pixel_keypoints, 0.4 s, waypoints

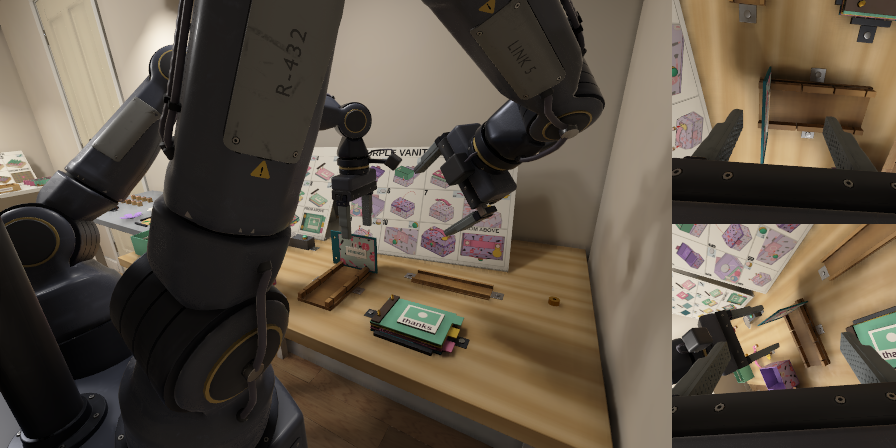R 170 -45 530, -29 40 87, 34 89 -30, 110. L 47 6 698, 7 94 33, -56 31 -77, 79. Base. Camera 369, -7 -94 -33

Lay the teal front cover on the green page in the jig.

L512410541505496548525480529 B500500500
